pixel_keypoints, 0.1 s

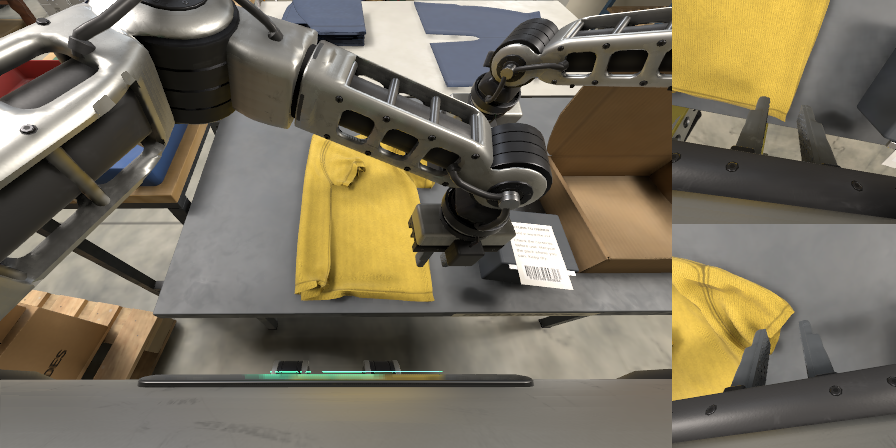R 245 -159 545, 0 31 95, 100 0 0, 31. L 156 55 423, 0 51 86, 100 0 0, 30. Base. Head 0 58. Camera 468, 0 -53 -85

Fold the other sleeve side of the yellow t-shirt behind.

R647323522604384518629384518 L637508494619565494587565494 B500500500 E500499
